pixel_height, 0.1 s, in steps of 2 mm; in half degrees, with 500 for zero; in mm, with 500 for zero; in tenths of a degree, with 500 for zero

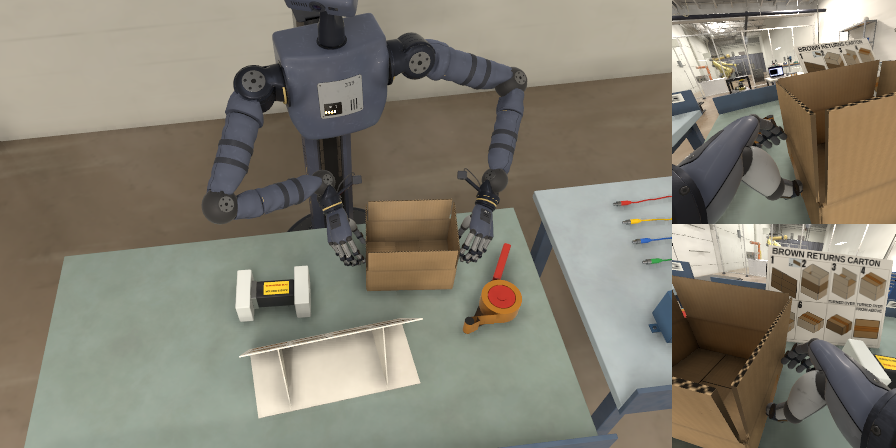R 12 1416 1016, 52 83 -18, -9 -15 -98, 64, tips 15 8 125, 21 87 126, 4 87 125, -13 88 122, -27 88 110. L 286 1416 1013, -53 79 -32, -4 36 93, 66, tips 15 -6 124, 21 -87 126, 4 -87 125, -12 -88 122, -27 -89 109. Base. Camera 2273, -3 79 62, 100 4 0

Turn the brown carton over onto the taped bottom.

R361249428500499500502t502497499i503499500m500503500r500503500l500504499 L456247428500500501498t506497501i500500500m500500500r500500500l500499500 B500500500
